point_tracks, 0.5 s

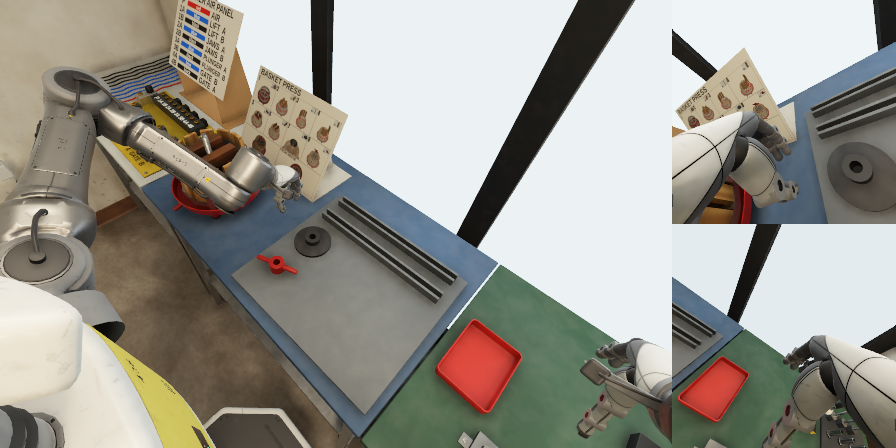R 362 227 447, -3 64 77, 71 -52 47, 104, tips 9 -10 133, 25 112 135, 7 113 135, -11 113 131. L -133 -61 902, -6 61 79, -42 70 -58, 38, tips 14 -23 134, 26 -77 135, 7 -78 135, -11 -44 71. Base. Camera 782, 3 -64 -77
0: (667.3, 359.7, 0.355)
1: (579.9, 423.2, 0.418)
2: (610.0, 355.1, 0.476)
3: (0.009, -0.010, 0.133)
4: (0.025, 0.112, 0.135)
5: (0.007, 0.113, 0.135)
6: (-0.011, 0.113, 0.131)
10: (284.7, 169.0, 0.807)
11: (282.2, 208.0, 0.885)
12: (292.7, 194.3, 0.918)
13: (0.014, -0.023, 0.134)
14: (0.026, -0.077, 0.135)
15: (0.007, -0.078, 0.135)
16: (-0.011, -0.044, 0.071)
base: (0.000, 0.000, 0.000)

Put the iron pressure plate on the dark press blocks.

0: (667.3, 359.7, 0.355)
1: (579.8, 423.1, 0.418)
2: (609.9, 355.1, 0.476)
10: (309.6, 196.4, 0.816)
11: (302.9, 231.9, 0.895)
12: (317.8, 220.6, 0.923)
13: (0.014, -0.024, 0.134)
